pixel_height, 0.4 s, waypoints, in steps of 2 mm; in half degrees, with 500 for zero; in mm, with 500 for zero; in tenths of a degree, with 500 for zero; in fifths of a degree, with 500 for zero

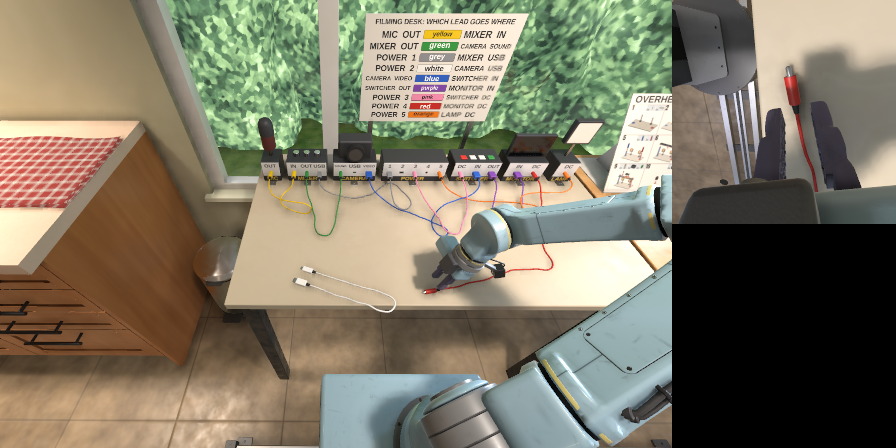R 250 615 352, -32 94 -7, -19 1 98, 20. Base. Head 0 49. Camera 1469, 0 75 66, 100 0 0

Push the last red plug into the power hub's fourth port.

R434290408 B500500500 E499500
